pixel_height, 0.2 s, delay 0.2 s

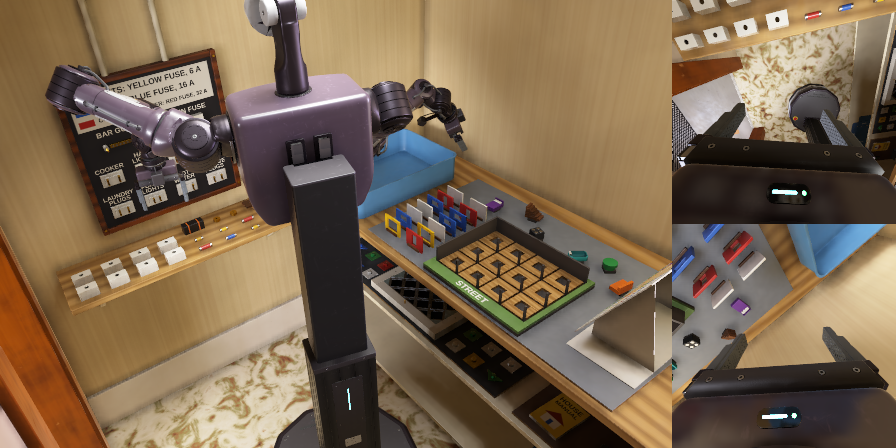R 360 869 1799, 40 80 44, -14 -43 89, 110. L -577 843 1435, 0 100 0, 96 0 30, 110. Base. Camera 1189, -4 56 83, 100 8 0

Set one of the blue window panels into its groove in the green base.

R467150282488563529500 L165200345 B500500500
